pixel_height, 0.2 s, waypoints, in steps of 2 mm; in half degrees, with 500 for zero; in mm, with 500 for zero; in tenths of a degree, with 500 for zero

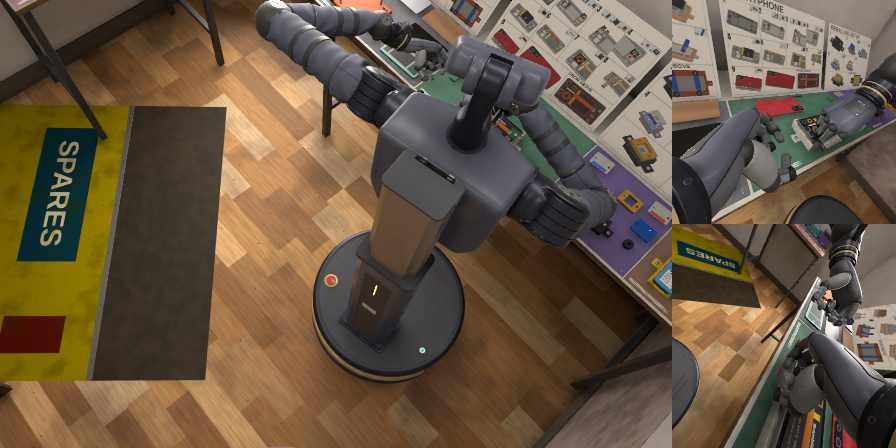R 415 1338 897, 0 100 2, -72 -1 70, 3, tips 17 33 106, 18 59 107, 6 44 69, -10 41 62, -21 40 56. L 332 1283 1005, 39 63 -67, -86 0 -50, 9, tips 18 -30 107, 18 -64 108, 6 -43 74, -10 -40 66, -21 -39 60. Base. Camera 2164, 3 92 40, 100 -4 0

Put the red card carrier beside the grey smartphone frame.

R466122412501501501498t500501500i500499500m500500501r500500501l500500500 L437078440500499500501t500500500i500500500m500500500r500500500l500500499 B500500500
